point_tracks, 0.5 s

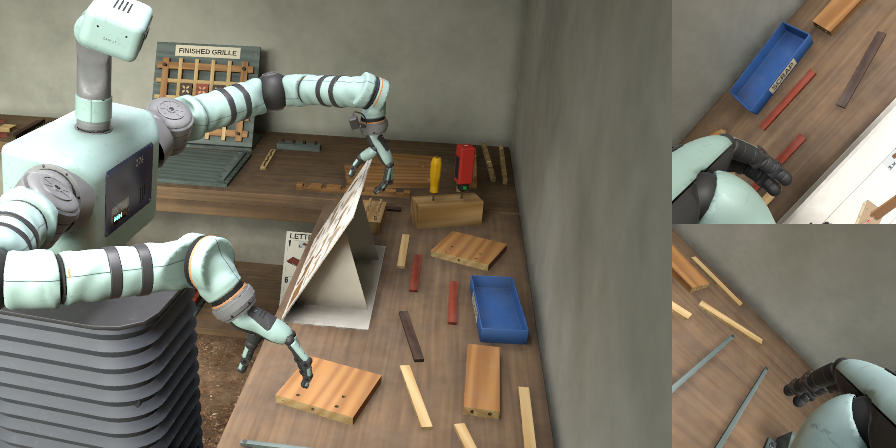R -92 220 1143, -2 91 41, 97 11 -21, 81, tips 13 -10 103, 18 89 104, 3 90 105. L 66 -97 1749, -51 75 42, -85 -52 -9, 55, tips 13 -6 105, 18 -72 106, 4 -73 105. Base. Camera 893, 2 -91 -41
0: (271.7, 300.8, 1.093)
1: (241.1, 366.0, 1.153)
2: (305.7, 376.5, 1.132)
3: (0.013, -0.010, 0.103)
4: (0.018, 0.089, 0.104)
5: (0.003, 0.090, 0.105)
10: (392.8, 137.9, 1.699)
11: (350.2, 171.4, 1.745)
12: (378.1, 188.8, 1.752)
13: (0.013, -0.006, 0.105)
14: (0.018, -0.072, 0.106)
15: (0.004, -0.073, 0.105)
base: (0.000, 0.000, 0.000)

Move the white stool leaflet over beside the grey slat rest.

0: (271.8, 301.0, 1.093)
1: (241.2, 366.3, 1.153)
2: (305.9, 376.7, 1.132)
10: (386.6, 146.9, 1.709)
11: (348.0, 182.2, 1.757)
12: (368.7, 195.1, 1.762)
13: (0.013, -0.016, 0.105)
14: (0.018, -0.063, 0.106)
15: (0.004, -0.064, 0.105)
